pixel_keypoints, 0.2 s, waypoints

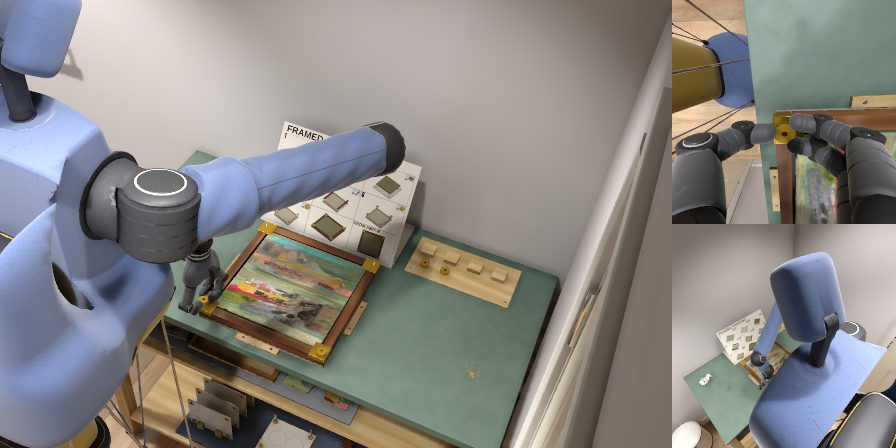R -340 201 1949, -5 72 69, 51 -58 64, 13, tips 0 -21 158, 15 15 160, -15 15 160. Base. Camera 1571, 5 -72 -70

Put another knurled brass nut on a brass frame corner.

R365569500366619503370612498t500504499i500497499m500497499 B500500500
